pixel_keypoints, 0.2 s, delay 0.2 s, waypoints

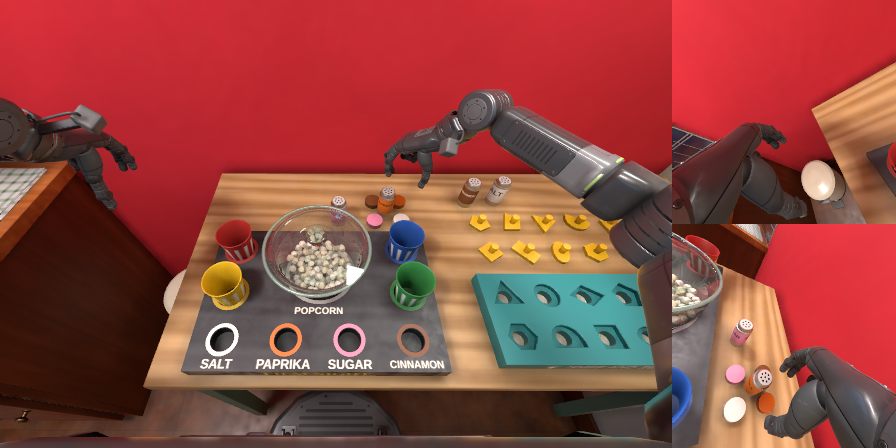R 167 -113 680, 0 63 78, -82 -45 36, 66, tips 15 7 124, 24 87 126, 6 87 126, -10 40 66, -21 39 59. L -399 -77 523, 0 62 78, 17 77 -61, 86, tips 15 3 125, 24 -98 125, 6 -97 125, -10 -40 66, -21 -39 59. Base. Head 0 52. Camera 1472, 0 -62 -79

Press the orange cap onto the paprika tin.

R570391630575455618549437610t500501500i500500500m500500500r500500500l500499500 L236350498275467503292410496t500499500i500500500m500500500r500500500l500500500 B500500500 E500496
